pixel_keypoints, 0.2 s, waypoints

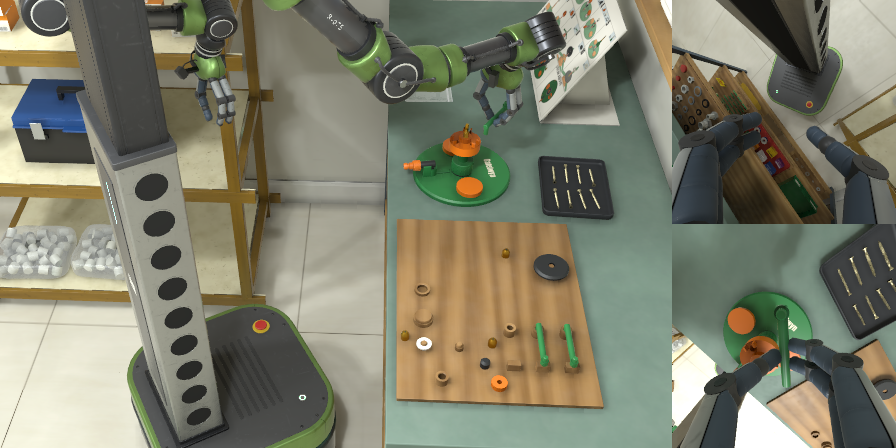R 342 -233 1837, 1 70 71, 82 41 -41, 5, tips 0 -11 144, 12 12 146, -12 11 146. L -271 -244 1932, 10 93 35, -63 -21 75, 49, tips 0 34 146, 12 -32 146, -12 -33 147. Base. Camera 2118, -1 -72 -69

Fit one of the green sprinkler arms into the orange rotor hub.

R641255528631323524639325528t500515494i500487494m500486494 L371259500371335502388340499t500500500i500500500m500499500 B499500500
